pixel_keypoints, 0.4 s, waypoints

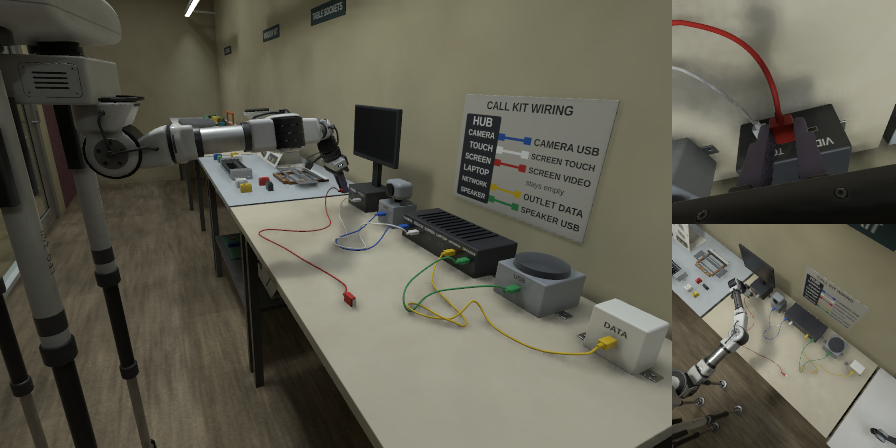R 28 -128 1370, 34 81 48, -41 -34 85, 20. Base. Camera 425, 2 -94 -34

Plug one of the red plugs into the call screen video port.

R496410529507455534505452521 B500500500
